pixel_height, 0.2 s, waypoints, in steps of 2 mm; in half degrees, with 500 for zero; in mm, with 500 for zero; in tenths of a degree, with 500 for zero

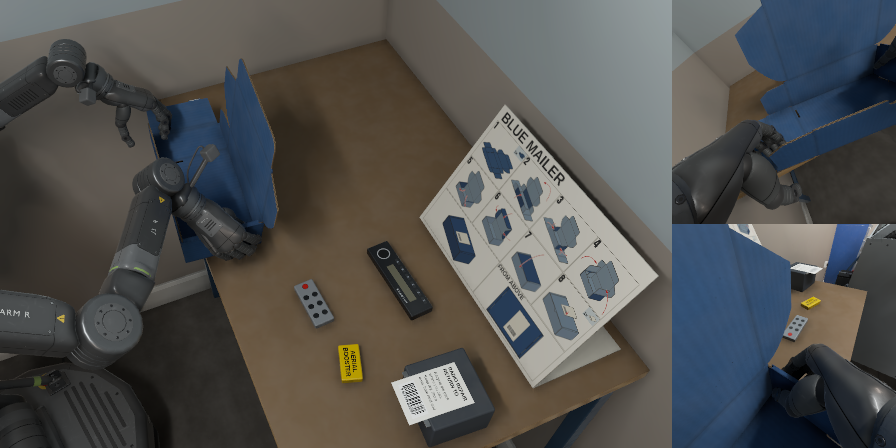R -167 1033 797, 38 82 43, 61 13 -78, 3, tips 19 39 123, 21 59 126, 3 55 125, -12 51 120, -28 54 109. L -404 986 1026, 6 98 -17, -92 -1 -39, 55, tips 15 -12 124, 21 -82 125, 4 -82 125, -12 -83 122, -28 -85 109. Base. Camera 1941, 0 78 62, 100 0 0

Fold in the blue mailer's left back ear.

R250234454500500500497t505529485i499486495m501493496r500499500l500500500 L146136477500500500499t500500500i500500500m500499500r500500500l500500500 B500500500
